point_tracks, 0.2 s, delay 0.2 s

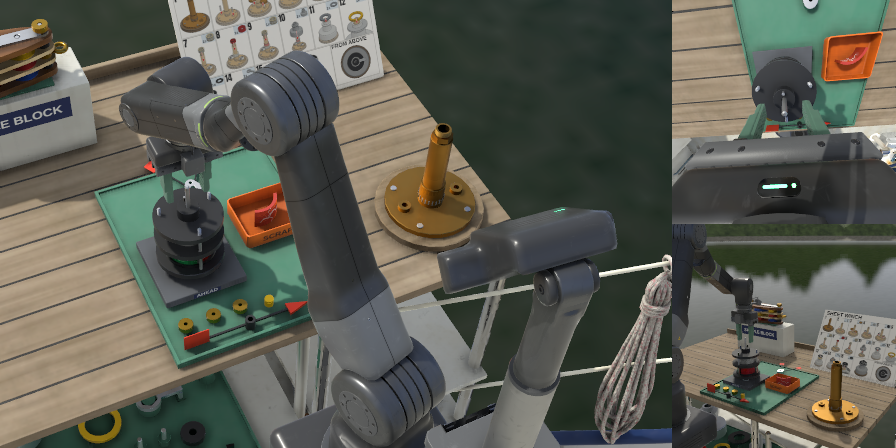R -245 -58 1839, -7 65 76, 89 -31 34, 52. Base. Camera 1580, 6 -65 -76
0: (183.0, 135.9, 1.748)
1: (165.0, 194.1, 1.827)
2: (206.0, 181.1, 1.851)
base: (0.000, 0.000, 0.000)

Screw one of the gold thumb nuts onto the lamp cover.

0: (181.3, 142.2, 1.716)
1: (168.7, 199.4, 1.798)
2: (199.4, 189.6, 1.816)
base: (0.000, 0.000, 0.001)
